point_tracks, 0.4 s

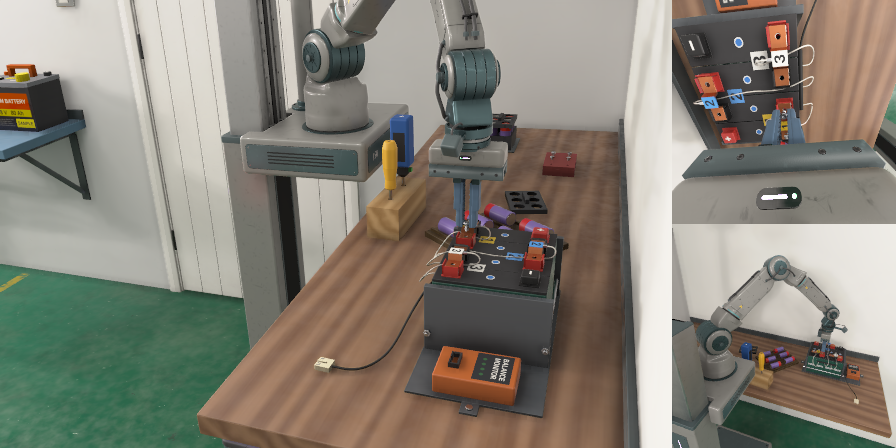R 206 -9 1033, 6 92 40, -93 -9 35, 9. Base. Camera 583, -6 -91 -40
0: (467.4, 143.6, 0.985)
1: (475.3, 218.0, 1.028)
2: (456.7, 216.4, 1.038)
base: (0.000, 0.000, 0.000)

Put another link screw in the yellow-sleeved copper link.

0: (467.4, 144.5, 0.987)
1: (472.5, 218.7, 1.031)
2: (459.6, 217.5, 1.038)
